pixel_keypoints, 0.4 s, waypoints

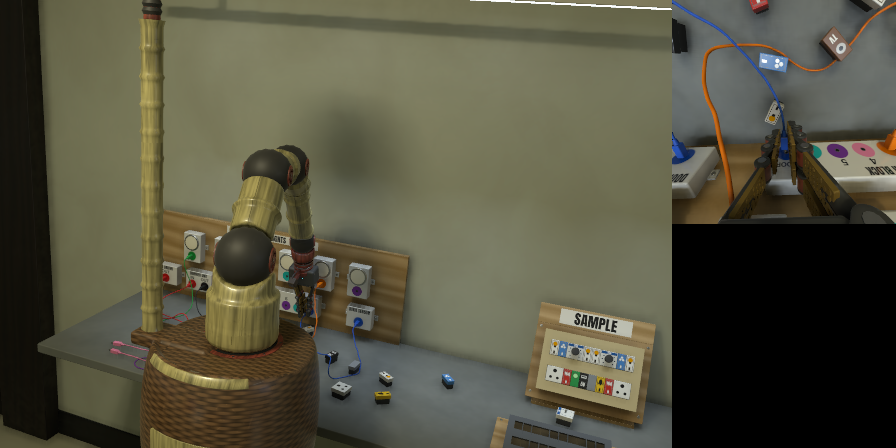R -106 298 2165, 1 88 47, -93 -17 33, 11. Base. Camera 968, 8 -96 -27

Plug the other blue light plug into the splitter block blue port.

R468582504473626505467624504
